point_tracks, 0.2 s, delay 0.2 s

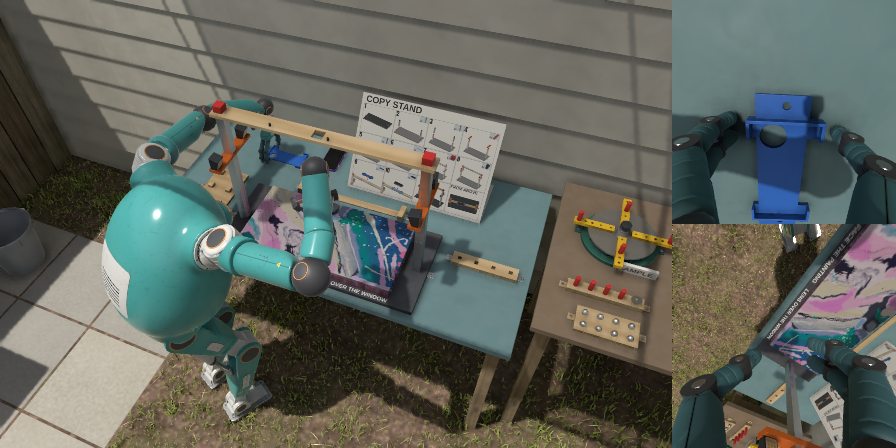R -23 4 1673, 14 62 77, -30 -72 63, 50, tips 0 -34 145, 12 33 147, -12 33 147. L -275 -312 2458, 4 65 76, 41 -70 59, 104, tips 0 61 146, 12 -60 147, -12 -60 147. Base. Camera 2346, -4 -66 -75
0: (320.6, 197.6, 1.580)
1: (330.8, 233.2, 1.651)
2: (323.7, 216.0, 1.695)
3: (0.000, -0.034, 0.145)
4: (0.012, 0.033, 0.147)
5: (-0.012, 0.033, 0.147)
10: (267.2, 128.4, 2.367)
11: (277.5, 141.3, 2.494)
12: (263.8, 159.4, 2.422)
13: (0.000, 0.061, 0.146)
14: (0.012, -0.060, 0.147)
15: (-0.012, -0.060, 0.147)
base: (0.000, 0.000, 0.000)

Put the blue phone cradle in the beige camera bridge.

0: (320.7, 197.6, 1.580)
1: (330.8, 233.2, 1.651)
2: (323.8, 216.1, 1.695)
3: (0.000, -0.033, 0.145)
4: (0.012, 0.033, 0.146)
10: (267.2, 128.4, 2.367)
11: (276.8, 142.1, 2.490)
12: (264.5, 158.4, 2.426)
13: (0.000, 0.056, 0.146)
14: (0.012, -0.052, 0.147)
15: (-0.012, -0.052, 0.147)
